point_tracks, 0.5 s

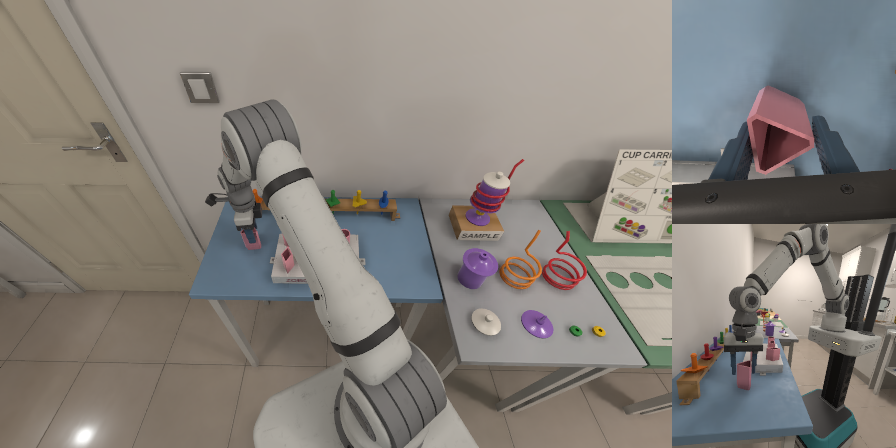R -265 27 933, 0 67 74, -11 -73 67, 50. Base. Head -25 48. Camera 768, 0 -68 -74
0: (242.9, 204.5, 0.845)
1: (250.9, 240.1, 0.910)
2: (252.5, 223.6, 0.957)
base: (0.000, 0.000, 0.000)
head: (-0.431, 0.829)

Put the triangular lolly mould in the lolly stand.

0: (242.1, 201.5, 0.835)
1: (250.4, 235.7, 0.905)
2: (251.7, 222.8, 0.942)
head: (-0.428, 0.829)
